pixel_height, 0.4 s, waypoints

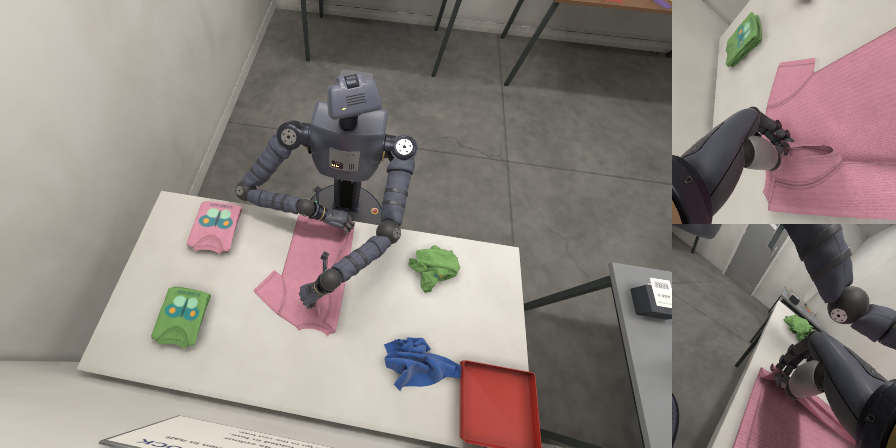R 58 1251 572, 41 91 -7, 89 -42 -16, 1, tips 16 40 123, 21 56 125, 4 56 125, -12 52 122, -28 54 109. L -79 1224 251, 19 98 -7, 98 -18 11, 0, tips 15 -52 119, 24 -57 126, 4 -56 125, -12 -50 122, -28 -52 109. Base. Camera 1298, 0 91 42, 100 -1 0

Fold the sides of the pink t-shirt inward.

R345224037499500494499t501507498i500494498m501498499r500500500l500499500 L307294050498499495500t506473483i495525488m501511495r500500500l500500500 B500500500
